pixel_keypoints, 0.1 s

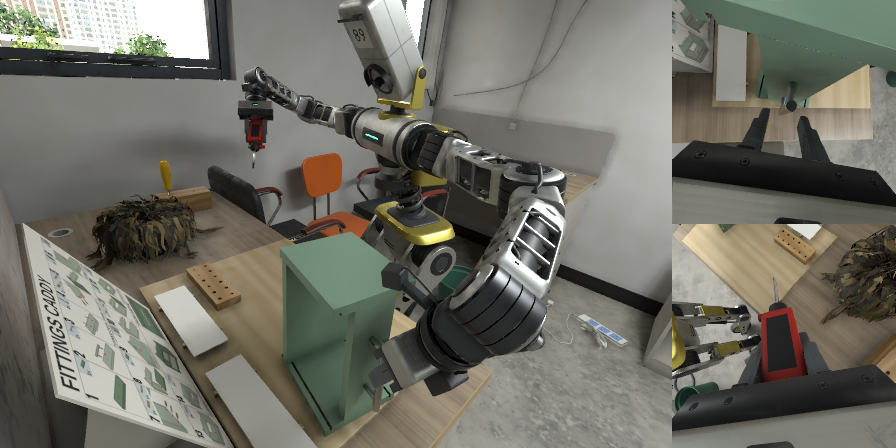R -262 -279 1090, 3 99 -12, -99 2 -13, 42. L 75 197 449, -31 59 74, 85 -17 50, 40. Base. Camera 533, 6 -90 -43

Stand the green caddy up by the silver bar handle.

R420320500428372499412371500 L596679529 B500500500
